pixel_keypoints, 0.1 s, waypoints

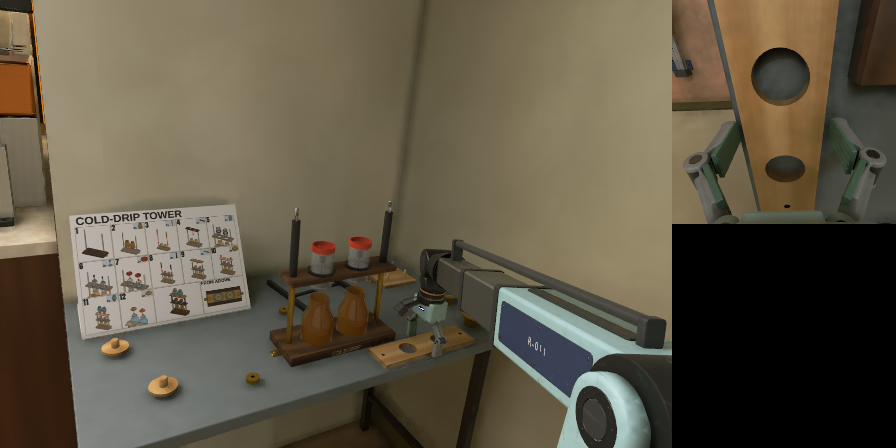R 225 311 1239, -9 94 32, -50 -32 80, 89. Camera 1433, 9 -95 -32

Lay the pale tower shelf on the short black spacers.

R593616500597691509576666492
